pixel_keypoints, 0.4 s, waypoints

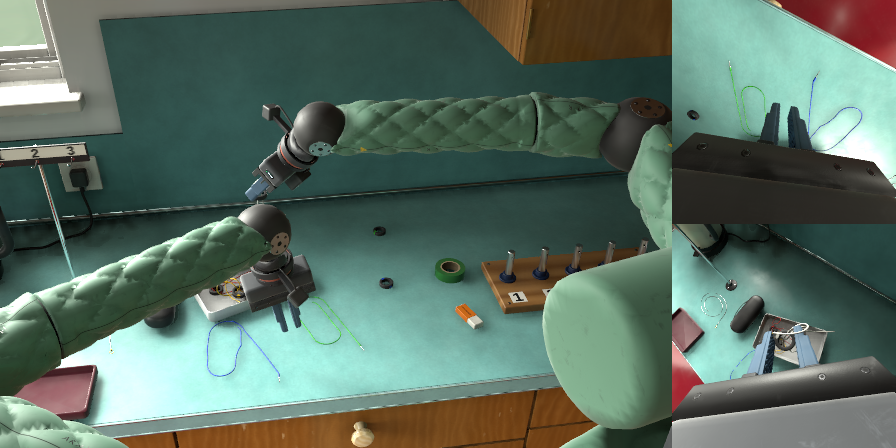R -142 -65 1253, -56 43 71, 51 -49 70, 28. L -80 169 1178, 16 75 65, -94 32 -14, 13. Camera 889, -2 -83 -56

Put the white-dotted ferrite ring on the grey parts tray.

R456398500419450508425442493 L421571519418657504435647512
